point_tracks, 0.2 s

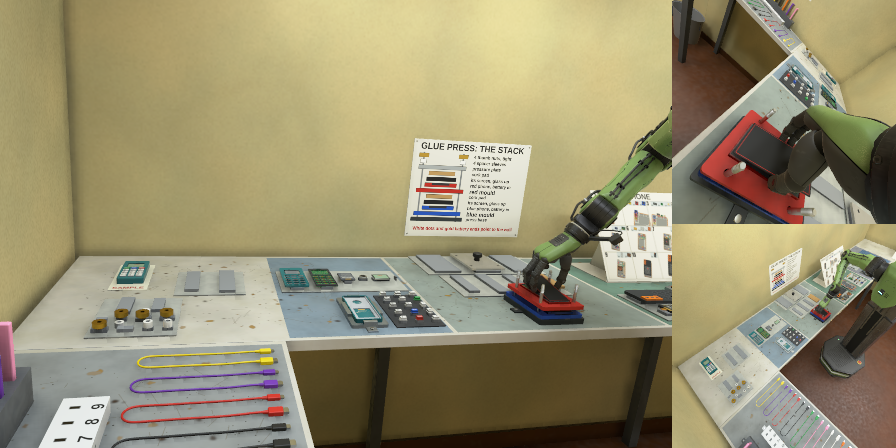R 532 156 1285, -10 92 37, -98 -2 -22, 55, tips 15 12 124, 24 82 126, 6 82 125, -10 42 59. Base. Camera 478, 7 -97 -23
0: (556.3, 241.3, 1.241)
1: (557.1, 284.1, 1.293)
2: (530.9, 284.4, 1.277)
3: (0.015, 0.012, 0.124)
4: (0.024, 0.082, 0.126)
5: (0.006, 0.082, 0.125)
6: (-0.010, 0.042, 0.059)
base: (0.000, 0.000, 0.000)

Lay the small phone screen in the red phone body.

0: (557.7, 241.9, 1.235)
1: (554.9, 283.9, 1.291)
2: (533.8, 284.2, 1.278)
3: (0.016, 0.018, 0.124)
4: (0.023, 0.079, 0.125)
5: (0.006, 0.079, 0.125)
